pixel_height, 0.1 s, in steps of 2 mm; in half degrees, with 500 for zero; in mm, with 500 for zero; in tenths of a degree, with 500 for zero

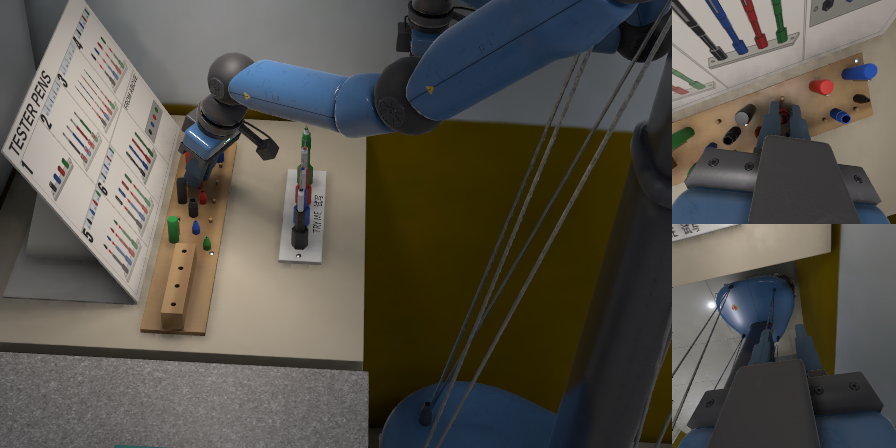R 176 937 1402, -1 100 0, 3 0 100, 30. L -173 1051 1311, -29 94 18, 53 0 85, 14. Base. Camera 1943, 3 66 75, 100 -5 0

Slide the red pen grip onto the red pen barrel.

R419090503 L197172448500500500486 B500500500
